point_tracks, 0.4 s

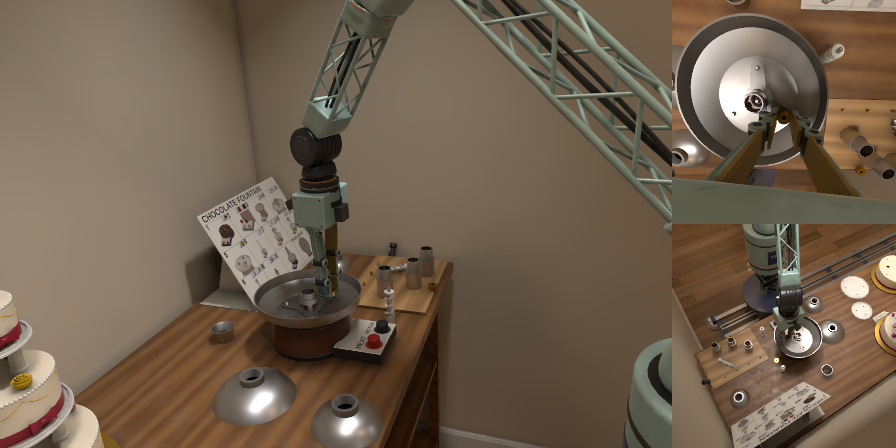R -17 145 1218, 8 94 33, 47 -33 82, 25. Camera 665, -7 -94 -33
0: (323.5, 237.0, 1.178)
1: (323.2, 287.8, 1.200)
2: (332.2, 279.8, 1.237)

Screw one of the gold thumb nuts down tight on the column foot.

0: (323.5, 237.0, 1.178)
1: (321.6, 289.2, 1.194)
2: (333.6, 278.5, 1.243)
